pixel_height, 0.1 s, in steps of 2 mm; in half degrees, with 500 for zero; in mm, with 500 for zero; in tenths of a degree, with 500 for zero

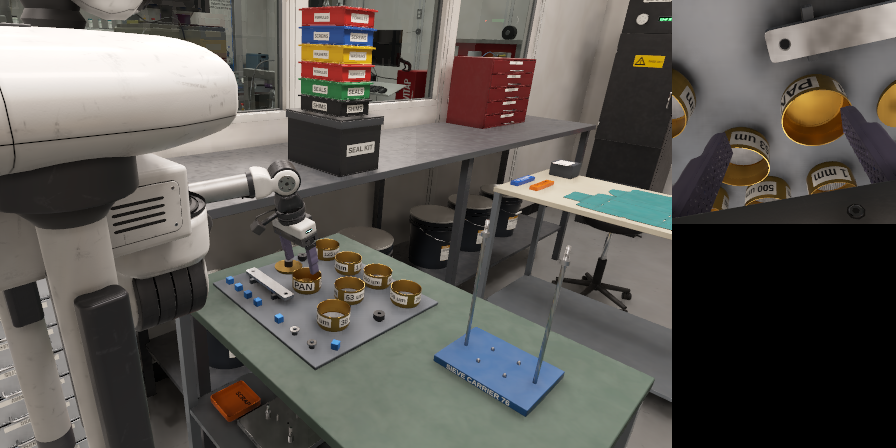R -65 489 982, 17 97 15, -68 0 74, 85. Base. Camera 1440, 1 37 93, 100 -4 0

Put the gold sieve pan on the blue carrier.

R301262465502500498500
